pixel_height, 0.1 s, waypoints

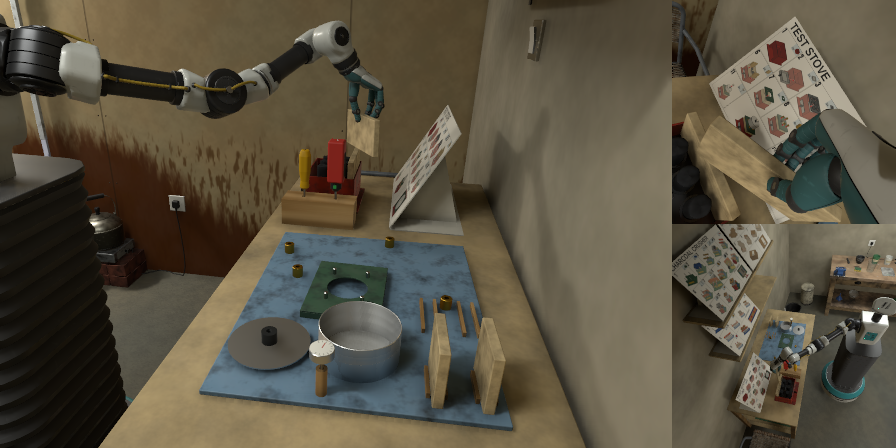R 81 239 1278, 0 100 0, 90 0 44, 11, tips 16 33 125, 22 59 126, 4 58 125, -13 56 122, -27 54 110. Base. Camera 505, 1 40 92, 100 -3 0

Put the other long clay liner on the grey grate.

R362115267500500500489t499524491i498483493m500496498r501495498l500501500 B502506509
